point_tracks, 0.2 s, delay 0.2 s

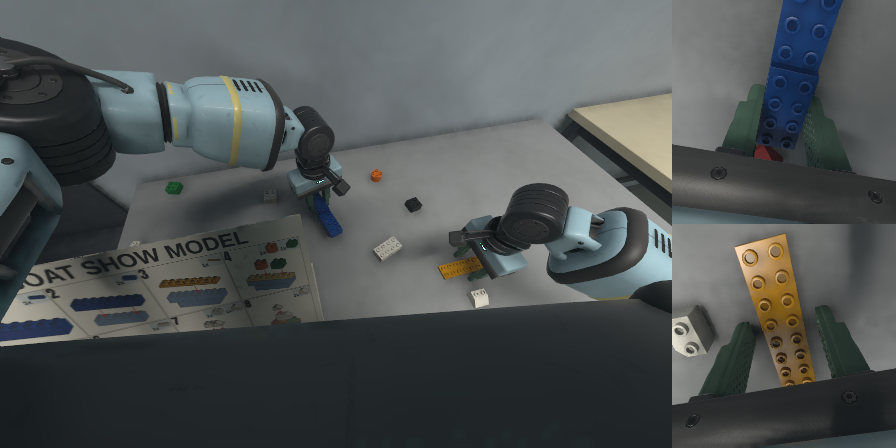R 303 94 518, 0 53 85, -26 -82 51, 50. L -45 -53 578, 1 52 85, -87 42 -25, 31. Base. Head -4 58. Camera 501, 0 -53 -85
0: (497.8, 239.7, 0.416)
1: (474.7, 278.2, 0.500)
2: (457.9, 250.5, 0.535)
10: (313.4, 168.7, 0.475)
11: (308.7, 206.6, 0.571)
12: (326.2, 198.7, 0.584)
base: (0.000, 0.000, 0.000)
head: (-0.071, 1.014)

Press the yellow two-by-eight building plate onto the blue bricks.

0: (497.8, 239.6, 0.416)
1: (468.5, 267.9, 0.512)
2: (463.6, 259.9, 0.523)
10: (313.5, 168.6, 0.475)
11: (314.1, 204.1, 0.575)
12: (321.0, 201.0, 0.580)
head: (-0.072, 1.013)
